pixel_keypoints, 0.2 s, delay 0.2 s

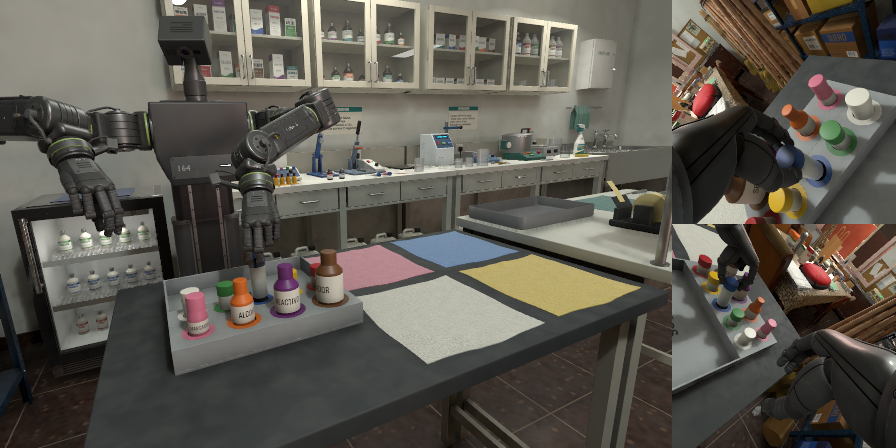R -384 5 624, 4 97 24, 77 12 -63, 41, tips 12 12 105, 20 66 105, 5 66 105, -9 34 56, -18 33 50. L -142 59 662, 4 97 24, -21 -23 95, 23, tips 12 -21 104, 20 -56 105, 5 -57 105, -8 -36 47, -18 -35 43. Base. Camera 327, -4 -97 -23

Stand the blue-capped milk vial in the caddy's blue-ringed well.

R257394500264499500278506500t500499500m500500500r500500500l501500499 L414451502419548490420555512t501488497i499506498m500508497r500501500l500500500 B500500500
